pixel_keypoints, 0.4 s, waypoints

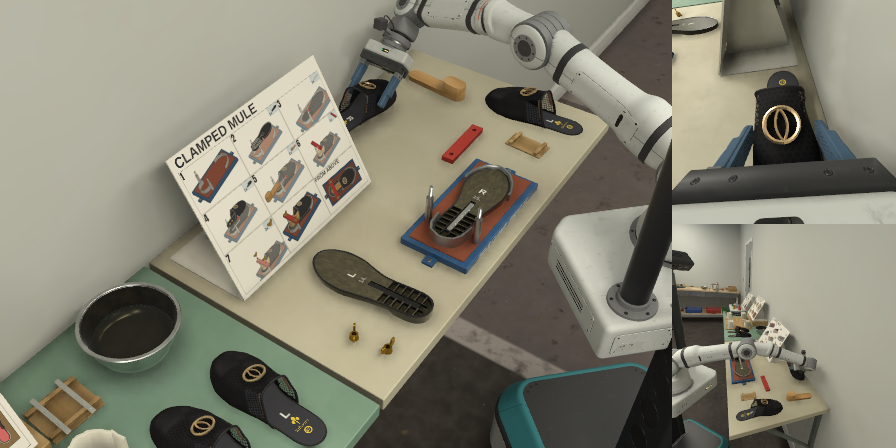R 72 -297 1914, -47 88 1, -78 -42 46, 78. Base. Camera 1156, 0 -73 -68

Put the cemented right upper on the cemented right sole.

R563197460554277461522258459
